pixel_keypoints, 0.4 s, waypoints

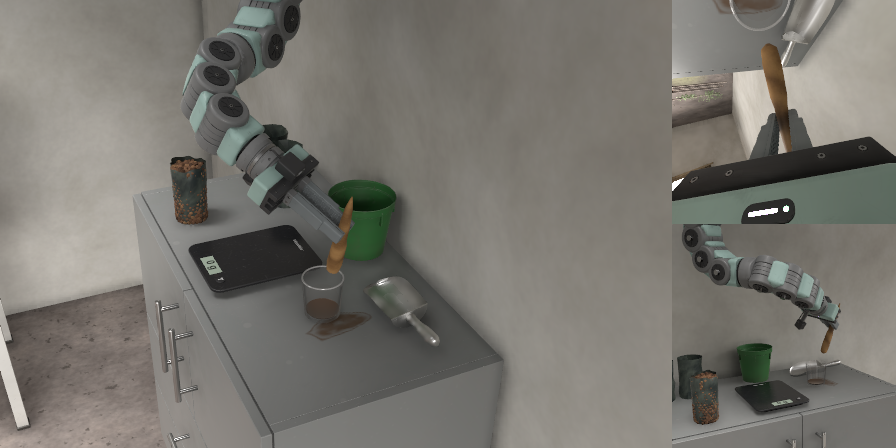R 7 7 1260, 75 66 -10, 57 -55 61, 17. Camera 850, 2 -86 -51

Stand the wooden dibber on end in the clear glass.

R433424532493485539497478534
